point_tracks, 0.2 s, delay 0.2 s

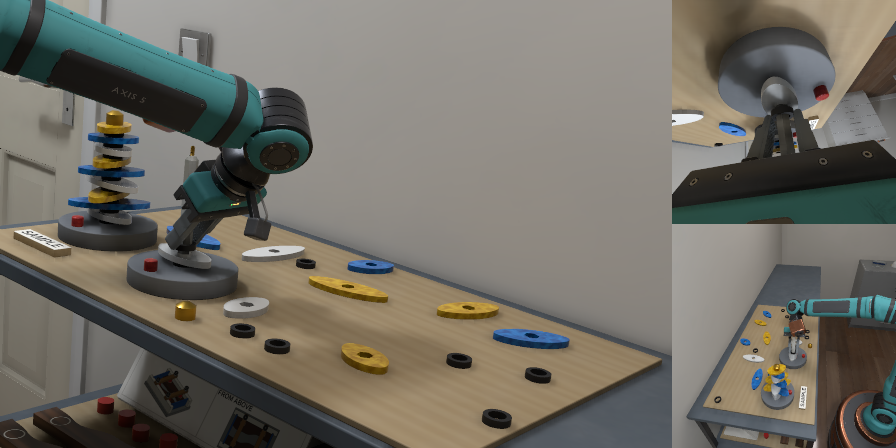R -205 18 1312, -58 59 56, -62 11 -77, 27. Base. Camera 417, 11 -97 -23
0: (230.4, 181.8, 1.245)
1: (196.6, 234.0, 1.330)
2: (171.0, 238.3, 1.294)
base: (0.000, 0.000, 0.000)

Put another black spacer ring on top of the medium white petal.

0: (230.4, 185.7, 1.246)
1: (200.4, 236.9, 1.337)
2: (166.6, 242.7, 1.289)
